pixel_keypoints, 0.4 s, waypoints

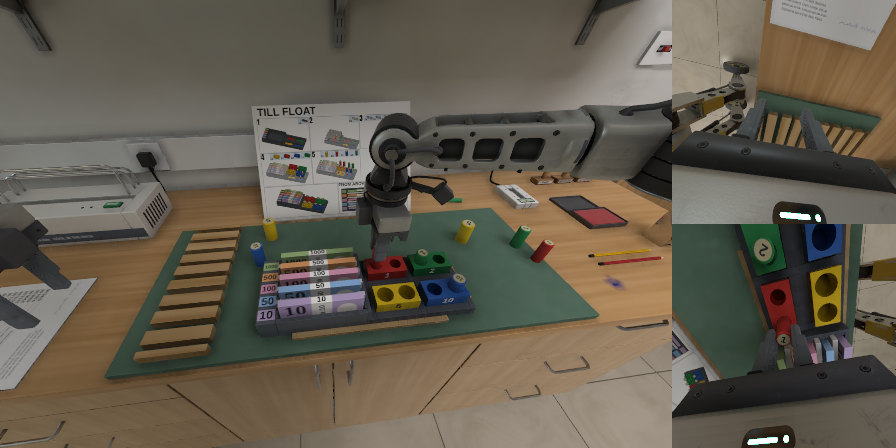R 80 48 461, 0 76 65, 12 64 -75, 20. L -399 103 327, 0 76 65, -12 -64 76, 48. Base. Camera 436, 0 -76 -65

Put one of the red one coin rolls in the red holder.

R547477542538544519540555552 L127515500 B500500500
